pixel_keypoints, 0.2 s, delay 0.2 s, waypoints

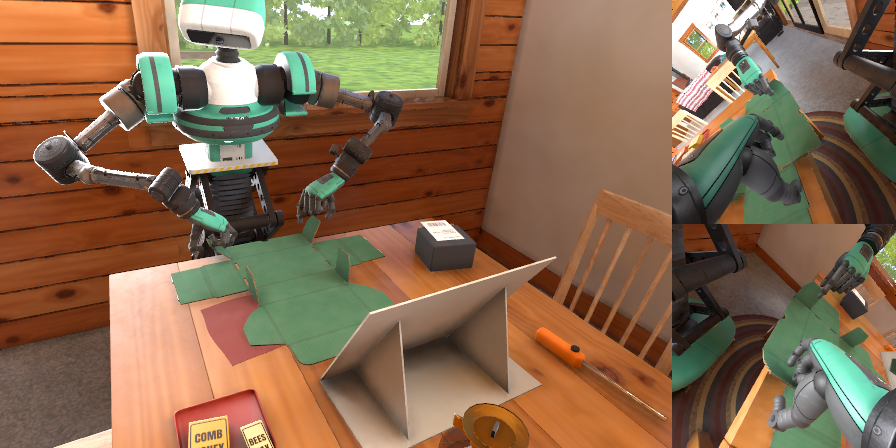R -317 70 1164, -8 91 40, 89 -12 44, 30, tips 16 16 107, 16 78 107, 6 44 75, -10 41 66, -22 39 59. L -59 -18 1264, -10 91 40, 89 -10 45, 46, tips 15 -6 121, 15 -90 126, 6 -44 74, -10 -40 66, -22 -39 59. Base. Camera 607, 4 -90 -44

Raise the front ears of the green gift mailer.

R381477506368543501391539505t499501500i500500500m500500500r500500500l501500501 L479437504484494501467498507t500489487i500510492m500500500r500500500l500500499 B500500500
